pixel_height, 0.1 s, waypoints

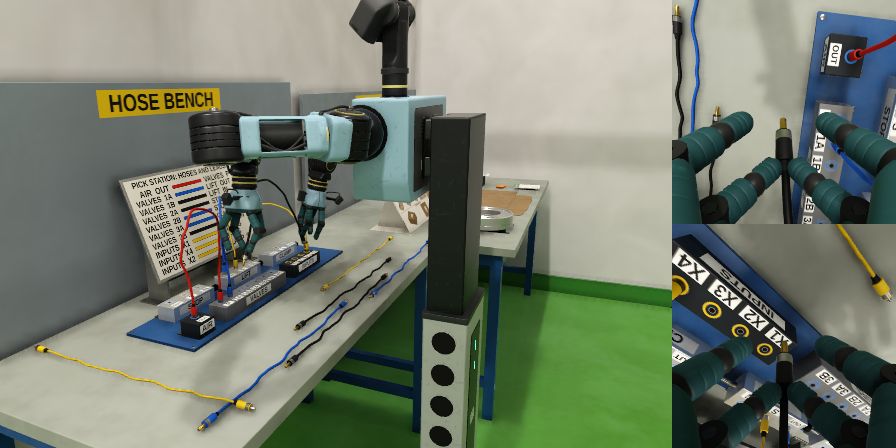R -95 427 1555, -23 97 -8, 35 1 -94, 40, tips 19 -28 131, 19 28 131, -19 10 132, -19 -9 131. L -229 359 1200, -6 99 -16, -94 0 34, 40, tips 19 29 131, 19 -28 131, -19 -9 131, -19 10 132. Base. Camera 574, -1 25 97, 100 2 0

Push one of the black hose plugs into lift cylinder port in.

R286232150498534507501t500500500i500500500m500484492r500516492 L238226257486492504499i500500500m500516492r500483492 B500501500
